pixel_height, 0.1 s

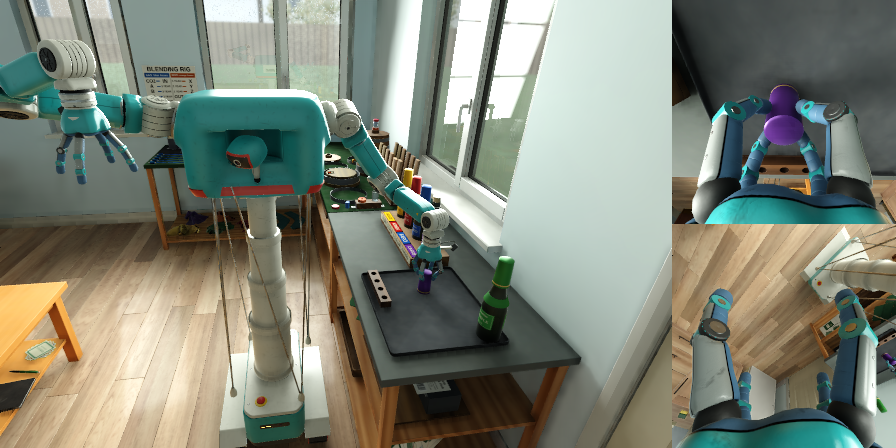R -511 245 759, 0 100 0, 99 0 15, 126, tips 0 -73 123, 72 0 123, 0 72 123, -72 0 123. L 330 719 1075, -1 100 1, 81 1 -59, 39, tips 0 26 124, 27 0 123, 0 -26 124, -26 0 123. Base. Camera 793, 1 44 90, 100 -2 0

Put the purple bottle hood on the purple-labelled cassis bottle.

R097167548t500500500i500500500m500500500r500500500 L425274074500500500485t500498498i494500498m500505498r506500498 B500500500
